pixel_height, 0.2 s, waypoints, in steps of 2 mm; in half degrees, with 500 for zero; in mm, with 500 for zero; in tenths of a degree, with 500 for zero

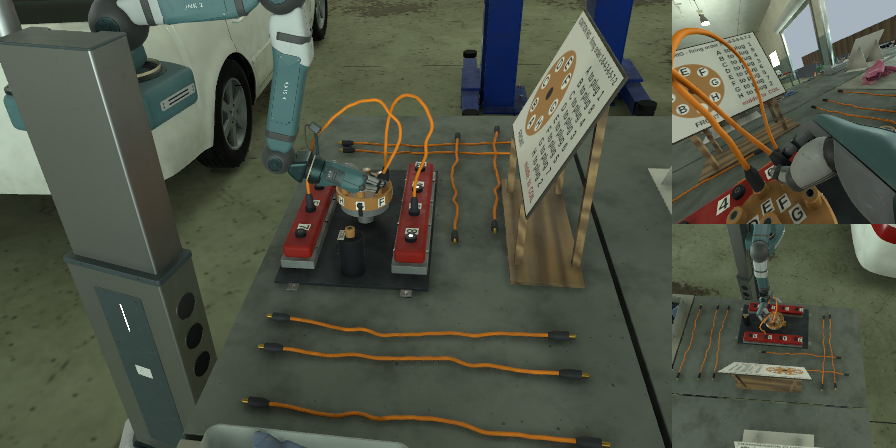R 50 675 1197, 73 48 48, 55 -1 -83, 0, tips 15 39 123, 16 55 125, 7 45 63. Base. Camera 1660, -4 55 84, 100 7 0

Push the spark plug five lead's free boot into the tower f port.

R380177496507502484500t505524489i505474487m500500500 B500500500
